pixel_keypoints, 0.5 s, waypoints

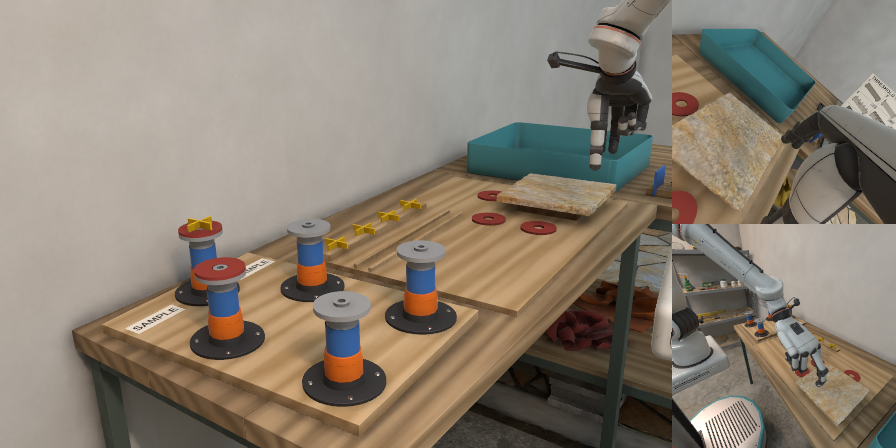R 566 -151 1428, 3 94 34, 48 -31 82, 134, tips 21 -11 176, 34 143 179, 9 146 178, -14 57 94, -30 56 85. Base. Camera 1355, -4 -94 -34

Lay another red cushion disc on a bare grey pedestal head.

R721313561712400574722384545t500527500i500480499m500475500r500500500l501500500 B500500500
